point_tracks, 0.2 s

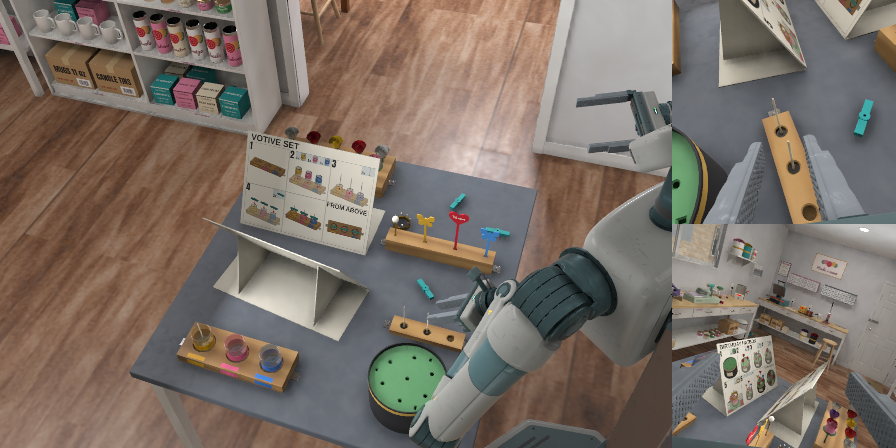R 599 -237 1664, -99 9 11, -2 -85 52, 128. L 260 225 1785, -56 22 80, 53 -65 54, 40. Base. Camera 1634, -6 -66 -75
0: (638.3, 118.2, 1.651)
1: (592.8, 148.6, 1.626)
2: (579.7, 100.1, 1.703)
10: (469.8, 305.4, 1.689)
11: (441.7, 302.7, 1.802)
12: (431.1, 319.7, 1.769)
base: (0.000, 0.000, 0.000)

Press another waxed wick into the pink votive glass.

0: (638.4, 118.3, 1.651)
1: (592.8, 148.7, 1.626)
2: (579.8, 100.2, 1.703)
10: (473.0, 306.0, 1.697)
11: (444.8, 303.2, 1.809)
12: (434.3, 320.1, 1.776)
base: (0.000, 0.000, -0.001)
